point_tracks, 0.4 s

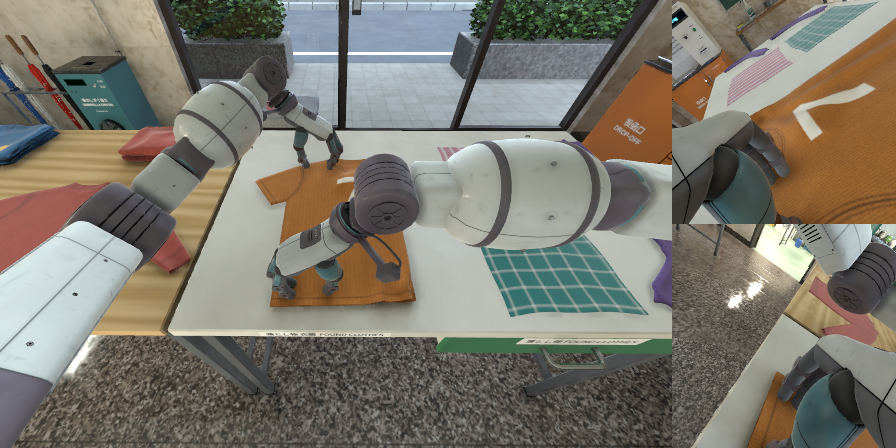R -52 123 498, 0 67 75, -100 0 0, 50, tips 21 22 154, 30 93 155, 6 93 154. L -53 -182 773, 2 67 75, -100 0 2, 50, tips 22 -23 153, 30 -93 154, 6 -93 155. Base. Head 0 48. Camera 1274, 0 -67 -74
0: (302.1, 250.6, 0.408)
1: (326.1, 287.3, 0.498)
2: (289.5, 287.1, 0.498)
3: (0.021, 0.022, 0.154)
4: (0.030, 0.093, 0.155)
5: (0.006, 0.093, 0.154)
10: (314.1, 123.6, 0.684)
11: (305.5, 162.0, 0.774)
12: (328.9, 161.8, 0.772)
13: (0.022, -0.023, 0.153)
14: (0.030, -0.093, 0.154)
15: (0.006, -0.093, 0.155)
base: (0.000, 0.000, 0.000)
head: (0.003, 0.838)

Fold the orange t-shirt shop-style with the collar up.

0: (302.8, 251.4, 0.410)
1: (324.1, 287.8, 0.499)
2: (292.6, 287.7, 0.499)
3: (0.021, 0.029, 0.153)
4: (0.030, 0.087, 0.155)
5: (0.006, 0.088, 0.154)
10: (314.6, 124.7, 0.686)
11: (306.9, 162.8, 0.776)
12: (328.3, 162.6, 0.775)
13: (0.021, -0.027, 0.153)
14: (0.030, -0.089, 0.154)
15: (0.006, -0.088, 0.155)
